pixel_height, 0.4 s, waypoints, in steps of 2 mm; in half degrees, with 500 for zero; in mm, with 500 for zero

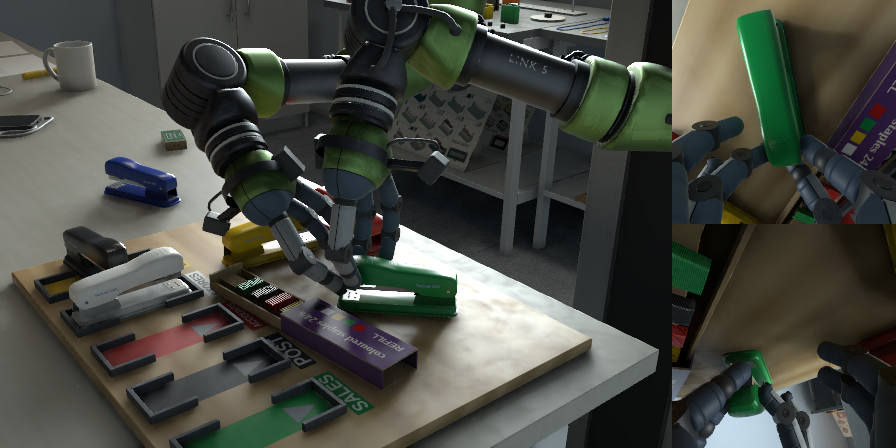R -1 370 741, 65 76 0, 9 -7 99, 54, tips 0 -36 145, 12 35 147, -12 35 147. L 22 352 701, 3 100 6, -42 7 -90, 31, tips 0 20 145, 12 -41 147, -12 -15 149. Camera 1160, 0 40 92, 100 1 0

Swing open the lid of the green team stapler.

R339265393501499500507t500494501i500500500m500500500 L367245415500500505485t500487495i500500500m500520492
